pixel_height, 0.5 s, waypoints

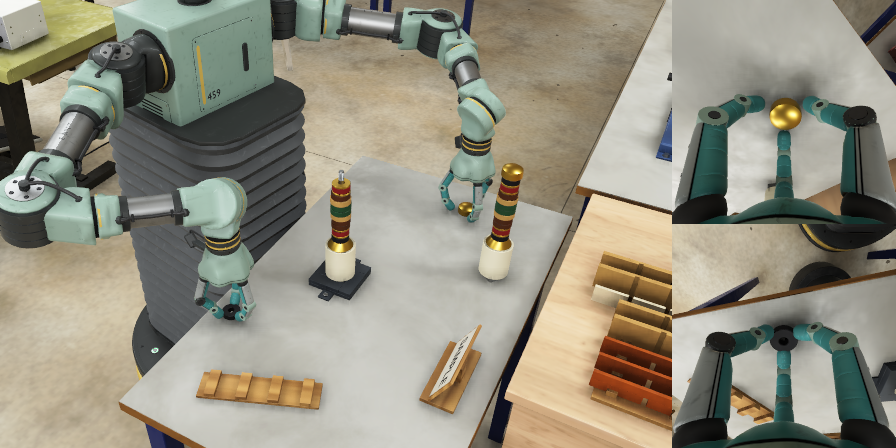R -184 869 880, 0 100 0, 94 0 34, 27, tips 0 -22 146, 19 10 146, -18 10 146. L 293 872 1201, 0 100 0, 77 0 64, 50, tips 0 33 146, 29 -17 147, -28 -16 147. Base. Camera 888, 0 61 79, 100 -1 0

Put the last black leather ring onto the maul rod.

R254259114500500500485t500510496i486493494m513492493 L466206016500501500501t500500500i500501499m499499499
